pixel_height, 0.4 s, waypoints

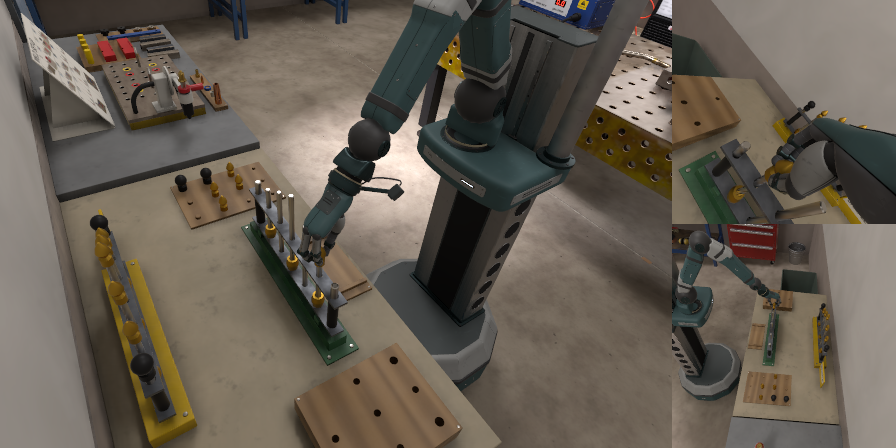R 4 620 565, -5 100 -2, -69 -5 -72, 10, tips 14 34 124, 24 59 126, 6 60 125. Base. Camera 837, 4 69 72, 100 -5 0

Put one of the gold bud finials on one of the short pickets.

R320253217500501500515t500488500i501512500m500511500 B500500500
